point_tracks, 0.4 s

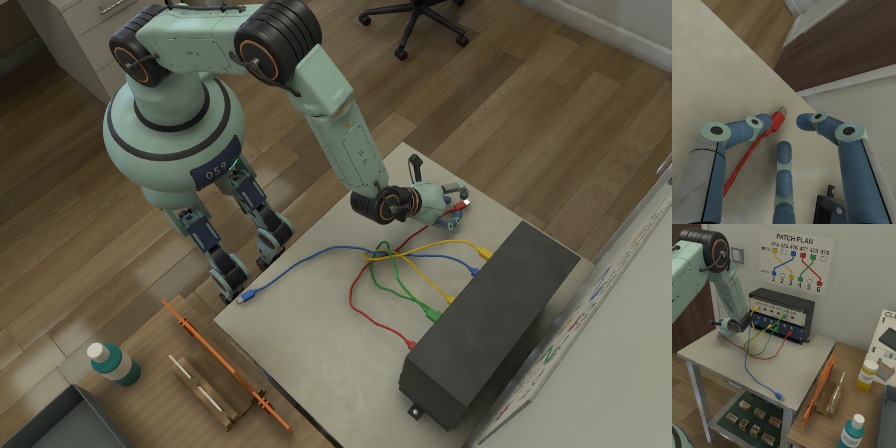R 262 -45 1157, 74 -1 67, 63 34 -70, 32, tips 0 -24 146, 21 12 146, -21 12 147. Base. Camera 1016, -5 -51 -86
0: (419.3, 201.5, 1.076)
1: (444.7, 198.9, 1.175)
2: (463.3, 206.3, 1.139)
3: (0.000, -0.024, 0.146)
4: (0.021, 0.012, 0.146)
5: (-0.021, 0.012, 0.147)
base: (0.000, 0.000, 0.000)

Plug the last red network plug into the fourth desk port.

0: (423.9, 203.6, 1.095)
1: (450.4, 201.2, 1.190)
2: (465.9, 207.3, 1.159)
3: (0.000, -0.020, 0.146)
4: (0.018, 0.010, 0.146)
5: (-0.016, 0.009, 0.147)
